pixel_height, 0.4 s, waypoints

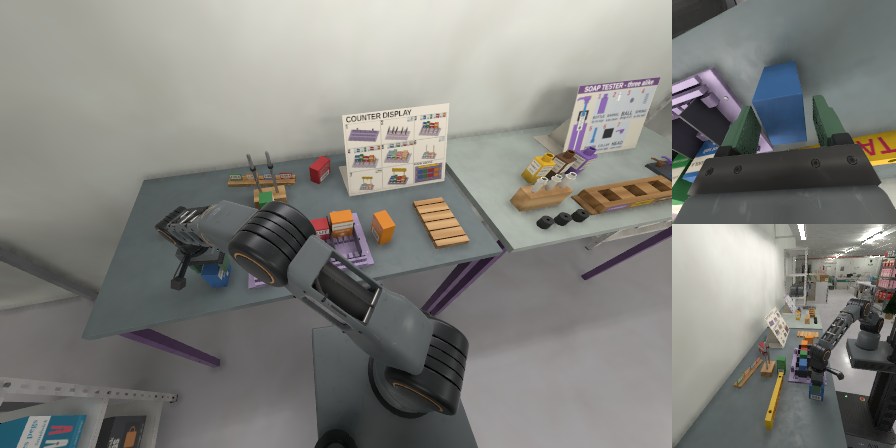R -361 631 335, -1 100 0, -100 -1 -6, 66. Base. Camera 709, 0 79 61, 100 0 0

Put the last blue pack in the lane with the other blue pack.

R212265073500500500489
